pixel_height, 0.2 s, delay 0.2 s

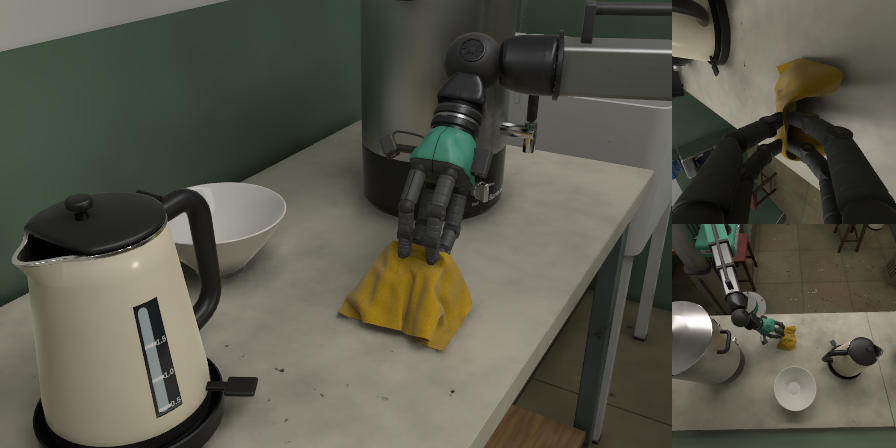R 89 404 744, -31 76 -57, 36 65 67, 0, tips 18 -4 147, 18 10 147, -18 9 147, -18 -6 147. Camera 479, -1 44 90, 100 3 0

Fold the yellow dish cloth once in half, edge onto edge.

R432260037528500484500t501528482i500462476m500463475r500537474
